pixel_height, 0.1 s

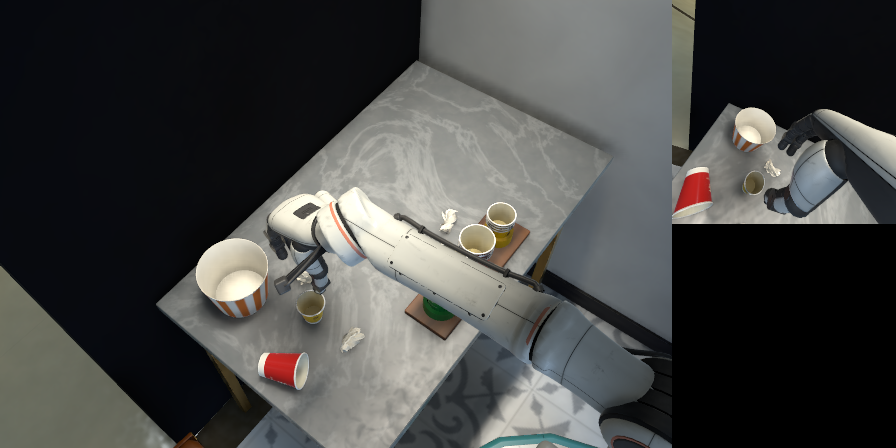R -124 948 567, -1 100 0, -59 -1 81, 73, tips 21 19 177, 34 114 178, 9 113 178, -14 57 93, -31 56 85. Base. Camera 1152, -6 82 57, 100 7 0

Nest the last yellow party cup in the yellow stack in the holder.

R303271180500500500499t500501500i500500500r500500500l500500500 B500500500
